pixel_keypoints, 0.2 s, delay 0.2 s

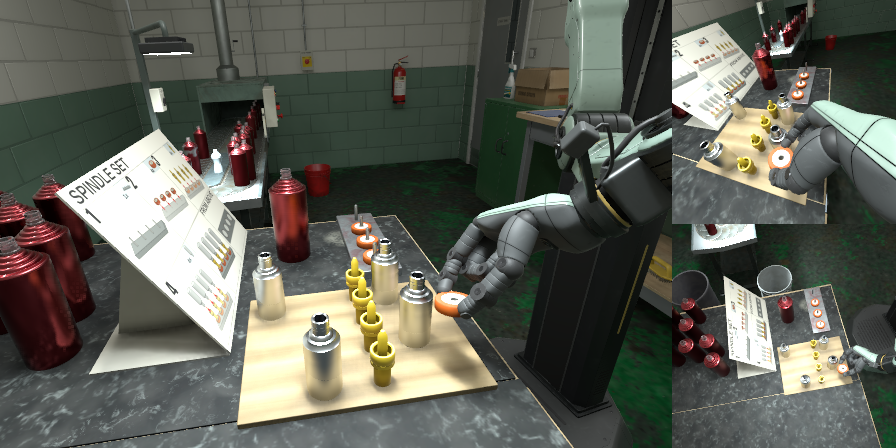R 150 86 464, -60 80 7, -15 -20 97, 23, tips 20 26 148, 20 85 149, 8 52 79, -14 50 71. Base. Camera 391, -4 -91 -41

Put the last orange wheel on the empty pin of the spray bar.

R658433577615547543604544510t502524494i503477494m500501497r500501497 B500500500
